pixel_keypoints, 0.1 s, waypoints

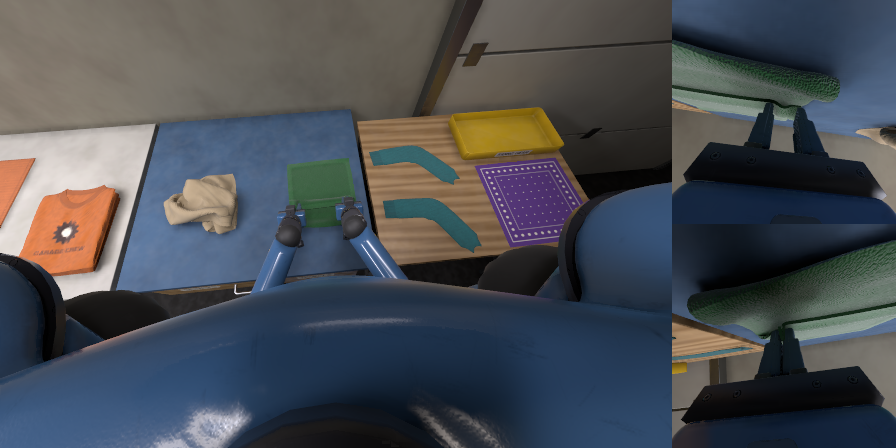R 39 -91 890, -9 -45 89, -99 10 -5, 7. L -163 -62 882, -8 -45 89, -99 10 -4, 30. Base. Head -6 67. Camera 1620, 0 -39 -92

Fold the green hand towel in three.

R513483500511464500507465500 L455495500453476501462474500 B500500500
